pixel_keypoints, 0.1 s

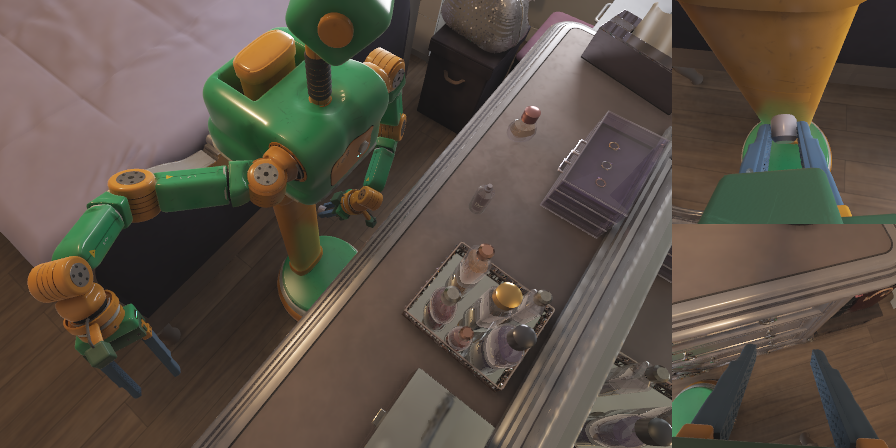R -292 248 645, 26 78 57, -86 45 -22, 54. L -35 -42 1241, -54 11 84, 45 -80 39, 24. Camera 1818, -1 -45 -89

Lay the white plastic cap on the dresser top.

R276659499 L511465501491469497488477504
